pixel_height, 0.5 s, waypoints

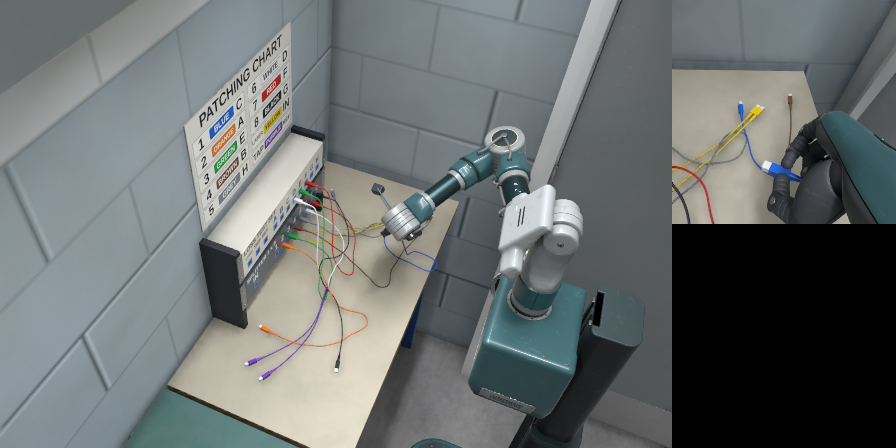R 193 1219 1146, -35 89 28, 76 9 65, 0, tips 19 36 106, 18 57 108, 6 45 63, -10 43 56, -22 42 51. Base. Camera 1345, 3 72 69, 100 -4 0

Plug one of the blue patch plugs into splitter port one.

R388239094t500506497i501494497m500500500r500500500l501500500 B500500500
